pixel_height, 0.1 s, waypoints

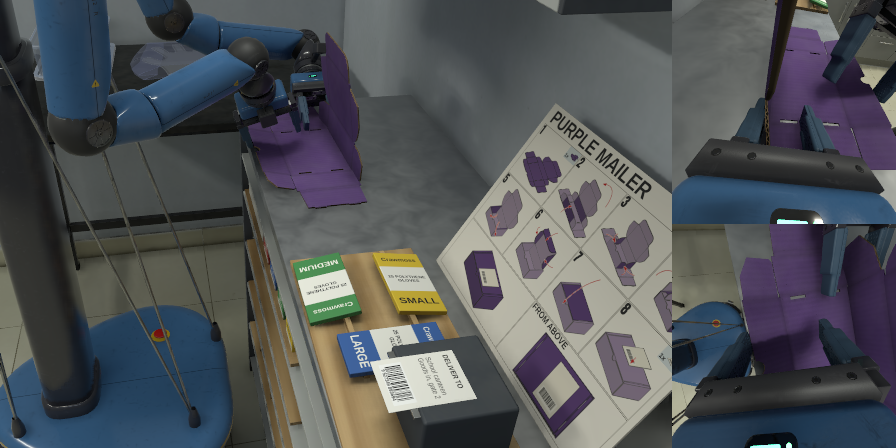R -106 603 1253, 14 86 49, 94 -28 21, 93. L -11 616 1339, 19 45 -87, -98 5 -19, 48. Base. Camera 637, 2 55 84, 100 -4 0

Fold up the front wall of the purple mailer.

R275118062513496486499 L318125012502500500499 B500500500
